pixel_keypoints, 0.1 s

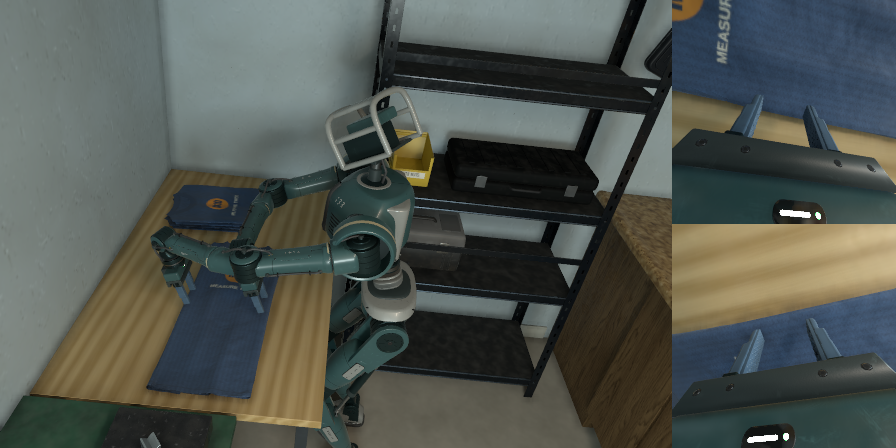R -233 244 1719, 21 82 54, -5 56 -83, 59. L -460 216 1709, 20 82 53, -5 55 -83, 56. Base. Camera 2025, 9 -83 -55

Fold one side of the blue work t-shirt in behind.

R414576506428608505423633505 L339565507350620507356597506
